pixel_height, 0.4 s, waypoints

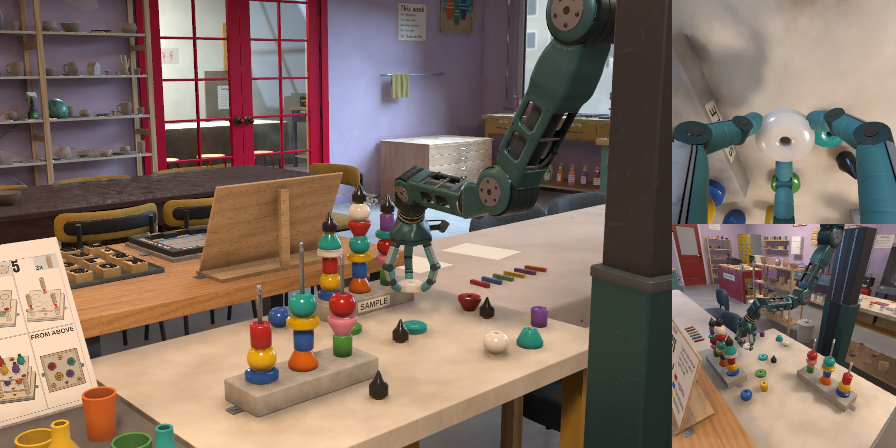R 160 463 1706, 0 100 0, -1 0 -100, 49, tips 0 -31 151, 29 17 152, -29 17 152. Base. Camera 549, 0 19 98, 100 1 0

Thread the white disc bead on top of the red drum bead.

R388263146499488500485t500529486i462479476m538478476 B500500500
